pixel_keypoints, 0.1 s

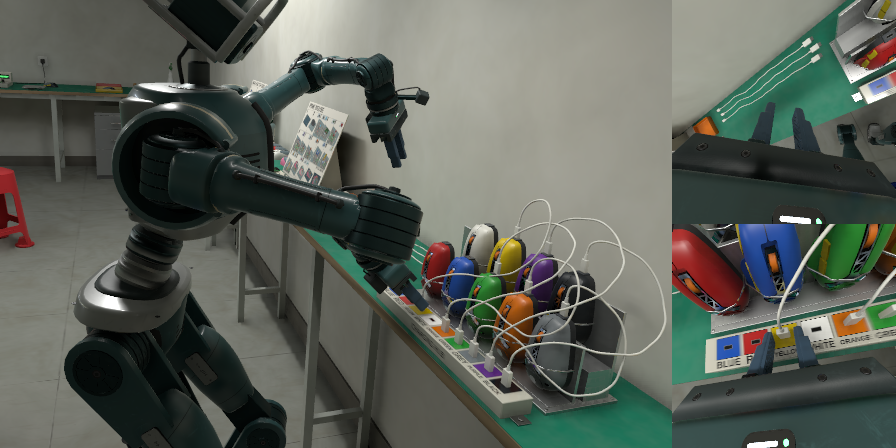R 155 146 1155, 61 66 45, 34 29 -89, 28. L 141 -149 1350, 30 79 53, -39 61 -69, 26. Base. Camera 1307, 7 -96 -28

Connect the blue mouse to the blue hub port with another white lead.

R541549497 L548329499558408500564392500 B500500500
